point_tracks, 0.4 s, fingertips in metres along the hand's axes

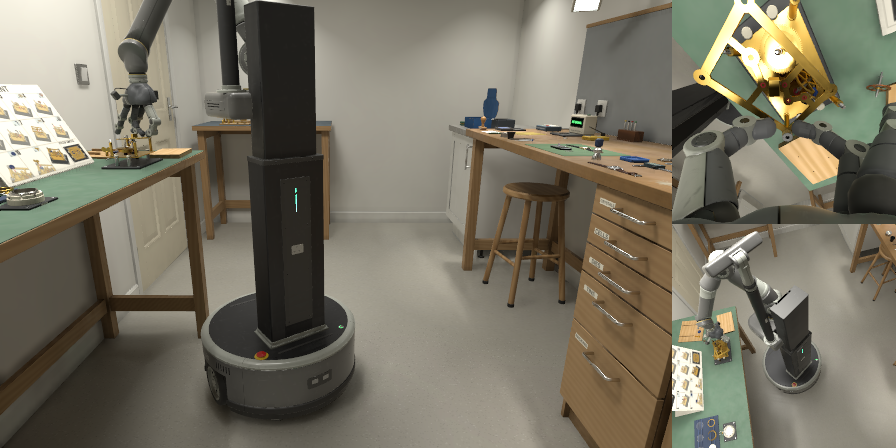R -668 -310 1524, 0 95 30, -82 -17 55, 18, tips 0 -22 158, 30 124 157, 0 20 160, -30 124 157. Base. Camera 1130, 0 -96 -30
0: (140.0, 99.1, 1.489)
1: (147.9, 134.9, 1.514)
2: (141.5, 134.3, 1.535)
3 thumb: (0.000, -0.022, 0.158)
4 index: (0.030, 0.124, 0.157)
5 middle: (0.000, 0.020, 0.160)
6 ring: (-0.030, 0.124, 0.157)
base: (0.000, 0.000, 0.000)

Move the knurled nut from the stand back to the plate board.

0: (143.5, 98.0, 1.507)
1: (151.1, 133.4, 1.532)
2: (144.9, 132.9, 1.552)
3 thumb: (0.000, -0.021, 0.158)
5 middle: (0.000, 0.019, 0.160)
6 ring: (-0.030, 0.125, 0.157)
